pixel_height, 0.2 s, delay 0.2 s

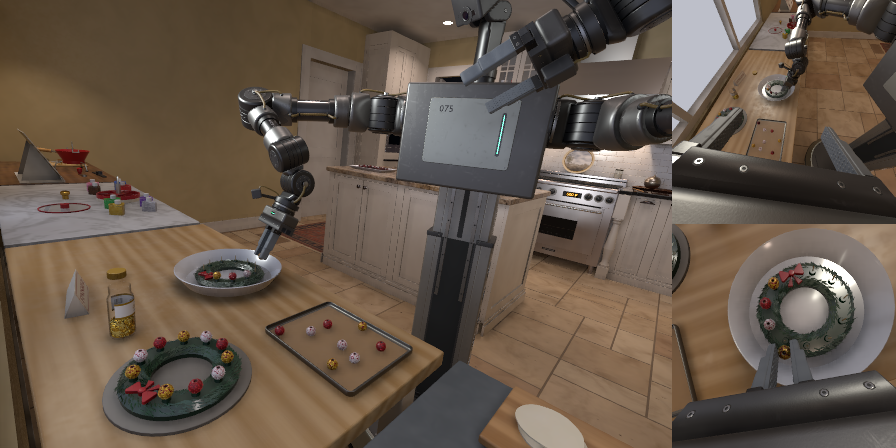R -168 313 837, -37 89 -29, -62 0 79, 18. L 228 -88 575, -69 56 47, 67 22 71, 110. Camera 389, 2 25 97, 100 -9 0

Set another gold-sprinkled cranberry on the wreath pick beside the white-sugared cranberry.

R255259059500500500498 L483091477
